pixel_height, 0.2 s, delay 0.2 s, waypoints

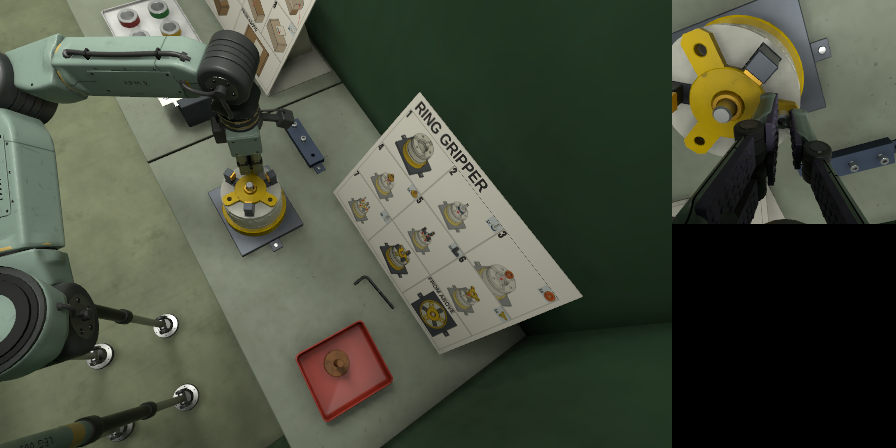R -100 630 359, 0 100 0, -22 0 98, 9. Base. Camera 760, 10 93 35, 99 -11 0

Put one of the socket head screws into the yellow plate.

R250162132500500500510 B500500499
